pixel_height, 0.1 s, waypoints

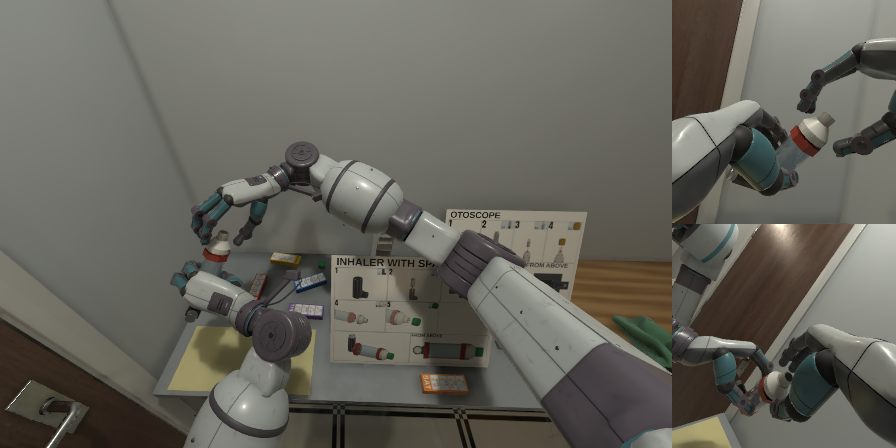R -251 393 420, -52 76 -38, -59 -64 -48, 60, tips 21 18 153, 34 99 155, 9 98 154. L -290 468 373, -50 47 72, 80 56 19, 40, tips 24 -25 153, 33 -86 154, 9 -85 155. Base. Camera 737, 0 65 76, 100 0 0

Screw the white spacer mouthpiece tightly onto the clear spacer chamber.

R223236344501497500501t500500500i500500500m500501500 L208273271500500500486t503462488i498520494m499518492 B499500500
